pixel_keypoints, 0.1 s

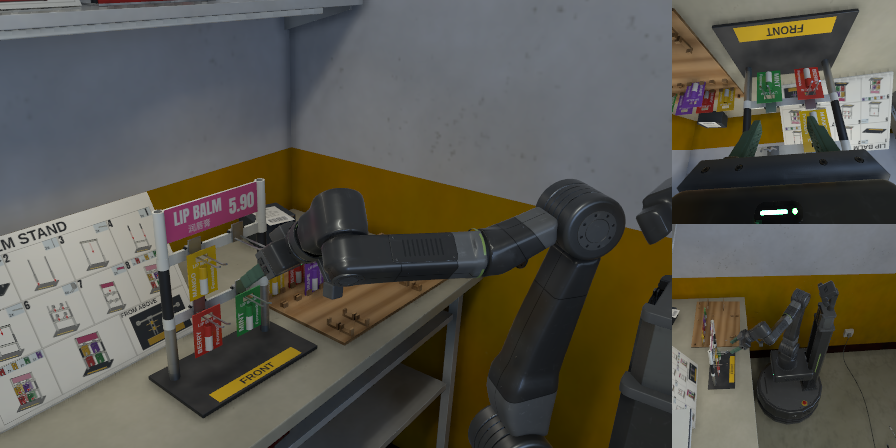R -123 83 1084, -57 41 71, -66 28 -70, 65. Base. Camera 708, 1 -92 -38

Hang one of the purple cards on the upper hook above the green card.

R478529547459556542424579545 B500500500
